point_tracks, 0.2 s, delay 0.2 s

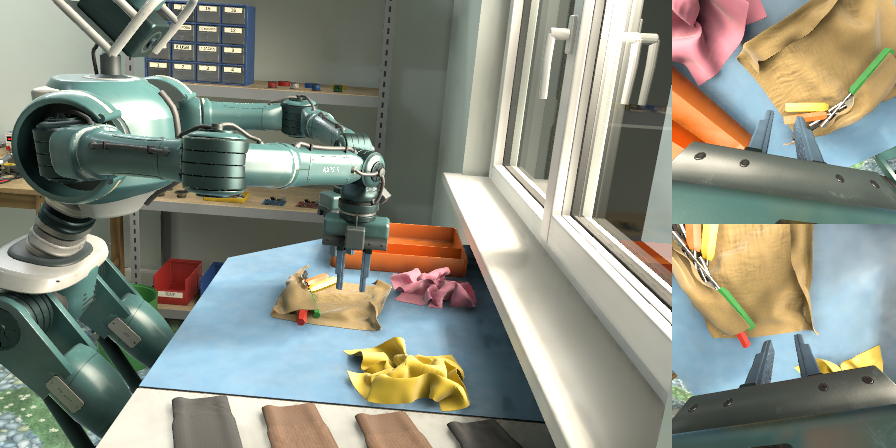R 27 104 1162, -8 95 29, 99 10 -6, 30. L 13 52 1348, -10 96 28, -81 8 -58, 29. Base. Camera 1242, 6 -96 -28
0: (356.3, 217.0, 1.127)
1: (336.5, 280.4, 1.163)
2: (364.3, 283.4, 1.160)
10: (347.4, 191.6, 1.315)
11: (331.6, 249.5, 1.334)
12: (350.9, 247.0, 1.363)
base: (0.000, 0.000, 0.000)

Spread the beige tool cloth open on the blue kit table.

0: (337.3, 212.3, 1.130)
1: (318.5, 276.0, 1.166)
2: (348.0, 278.6, 1.163)
10: (331.3, 187.3, 1.320)
11: (314.5, 244.3, 1.344)
12: (338.5, 243.6, 1.362)
